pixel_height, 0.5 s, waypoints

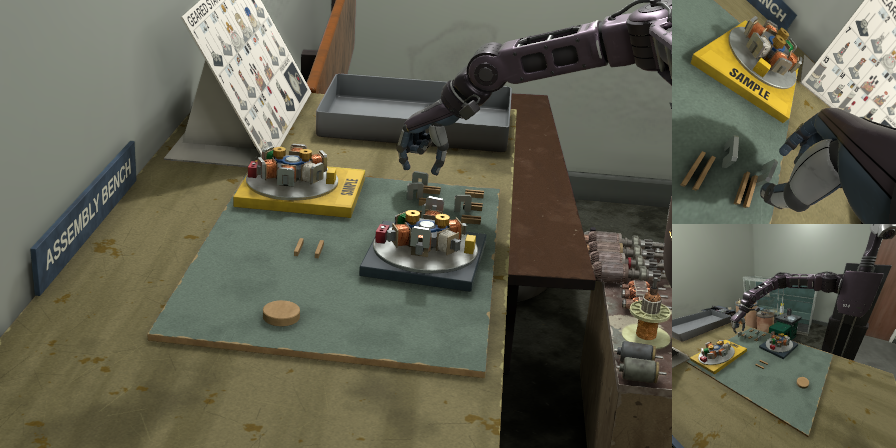R 157 686 1674, 0 100 0, -93 0 37, 22, tips 12 16 104, 13 63 105, 5 37 62, -9 34 55, -18 33 50. Base. Camera 734, 1 43 90, 100 -3 0

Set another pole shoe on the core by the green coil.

R419174033499501500490t500507500i500491500m500500500r500500499l500500500 B500500500
